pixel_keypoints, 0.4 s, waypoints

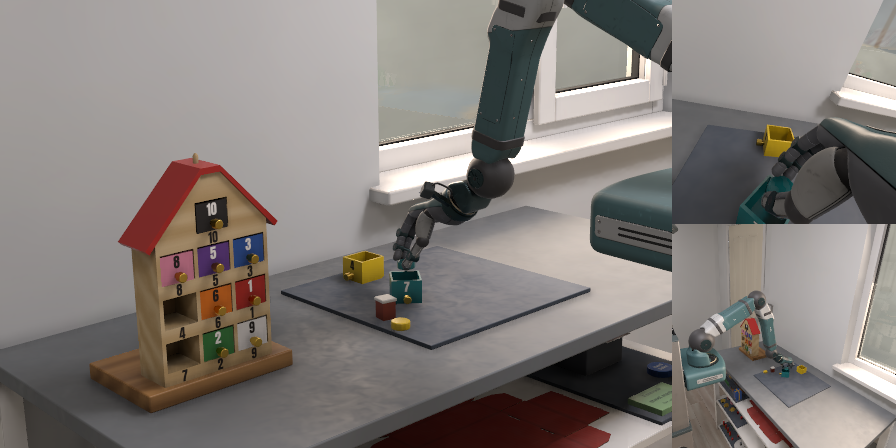R 118 59 1910, -42 88 22, -25 -35 91, 21, tips 15 29 124, 21 62 124, 4 68 125. Base. Camera 638, -3 -97 -26

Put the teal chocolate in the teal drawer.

R596464500568560503564551496t500504499i499500500m500497499 B500500500
